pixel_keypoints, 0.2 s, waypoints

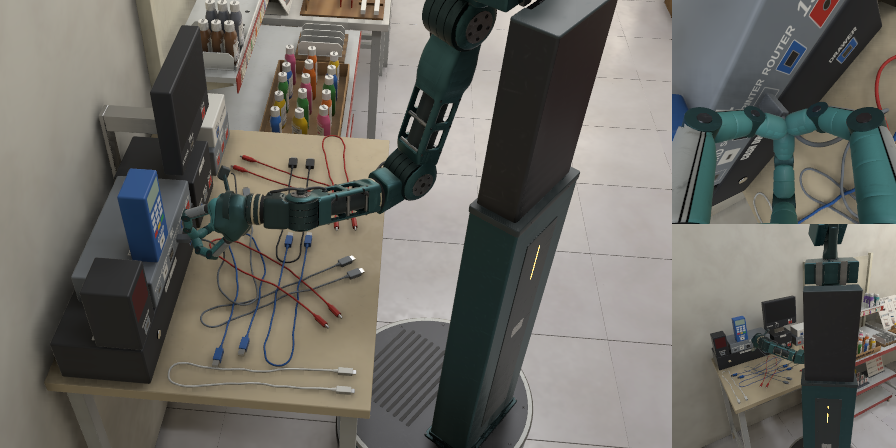R -285 30 1557, -74 40 54, 66 55 51, 0, tips 0 -6 135, 8 5 137, -8 4 138. Base. Camera 1220, 1 -72 -69

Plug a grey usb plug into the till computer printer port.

R397484500351514498364528502t500514487i477487476m525485474
